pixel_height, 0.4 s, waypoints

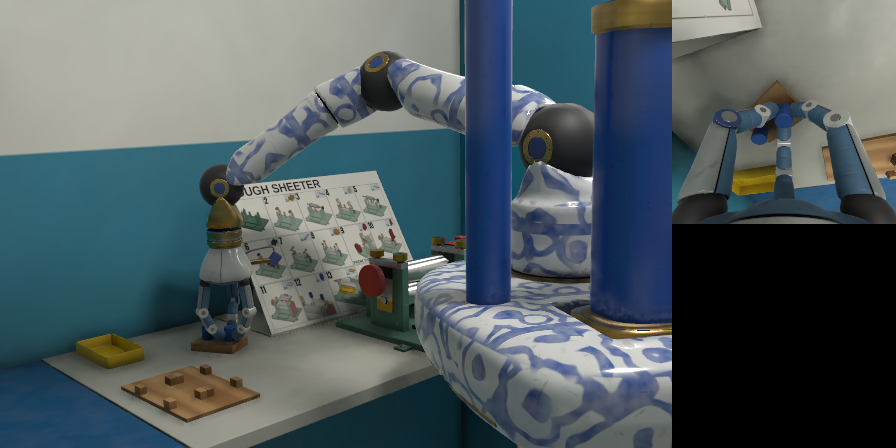R -195 375 1275, 0 100 0, -6 0 -100, 15, tips 0 -16 146, 14 8 146, -13 7 146. Base. Camera 407, 0 15 99, 100 3 0

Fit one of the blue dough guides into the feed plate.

R234310064500502500485t500514493i483490489m517491489 B500500500
